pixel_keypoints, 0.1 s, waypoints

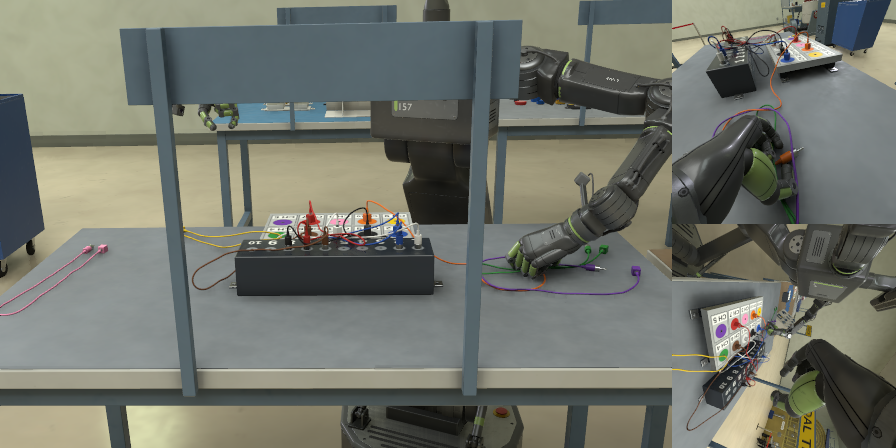R -252 -220 1537, 24 73 -64, 97 -11 23, 13, tips 15 27 124, 15 66 125, 6 43 74, -10 40 66, -22 39 59. L 398 93 1415, 0 67 74, 100 -3 3, 14, tips 17 -26 106, 17 -68 108, 6 -44 74, -10 -40 66, -21 -39 60. Base. Camera 530, -2 -95 -31

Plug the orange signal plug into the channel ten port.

R379301499380352500391350499t500500500i500500500m500500500r500500500l500500500 L705508500700567500686567500t500500500i499500500m500500499r500500500l500500500 B500500500
